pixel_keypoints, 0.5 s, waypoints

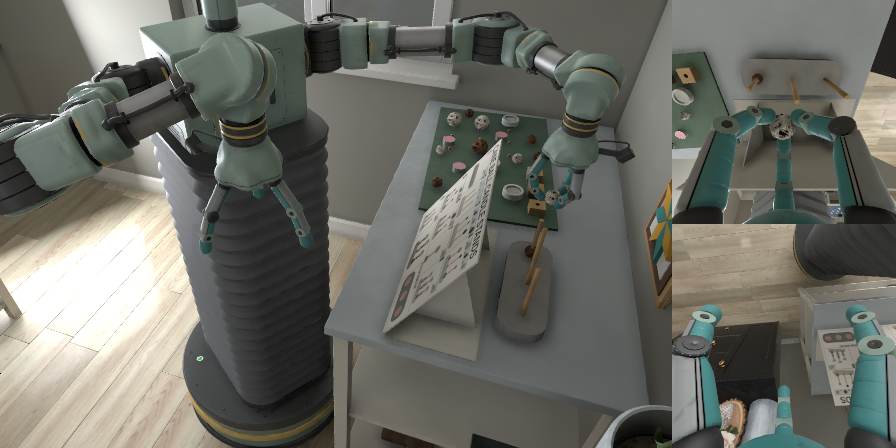R -118 -1 755, 0 76 65, 82 -37 44, 142, tips 0 -82 147, 71 41 147, -71 41 147. L 430 -54 993, 0 76 65, 18 64 -75, 24, tips 0 18 146, 17 -10 146, -20 -12 146. Base. Camera 857, 0 -76 -65

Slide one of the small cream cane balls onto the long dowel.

R412395500 L732398491719483497711469486t500490495i486507493m513507493 B500500500
